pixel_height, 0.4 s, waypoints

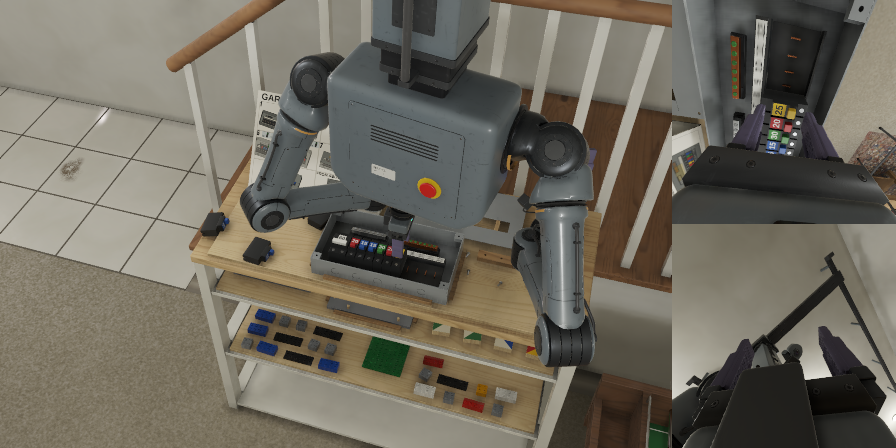R 473 1043 1218, 18 -92 34, -18 30 93, 94. L 131 1504 1363, -1 100 0, -32 0 -95, 52. Base. Camera 1625, -2 72 69, 100 3 0

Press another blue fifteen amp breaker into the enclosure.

R576144582 L400243125500500500500 B500500499
